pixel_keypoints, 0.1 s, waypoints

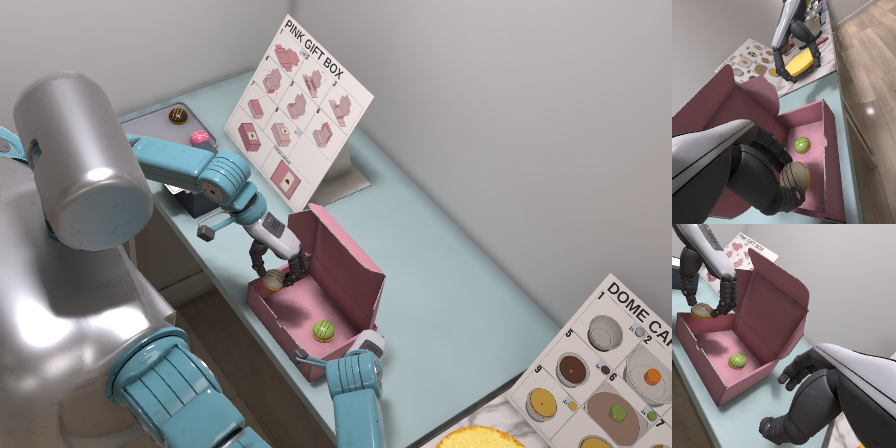R 25 238 1413, -24 50 83, 56 -63 54, 50, tips 15 14 124, 21 79 125, 4 79 125. L -108 91 1538, -11 66 74, -96 -27 10, 32, tips 15 -22 124, 21 -69 125, 4 -69 126. Base. Camera 1319, 11 -66 -74

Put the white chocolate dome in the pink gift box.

R534673500501739499526690501t500500500i500500500m500500500 L456518505443580503463586505t500494499i500504499m500503499 B500500500
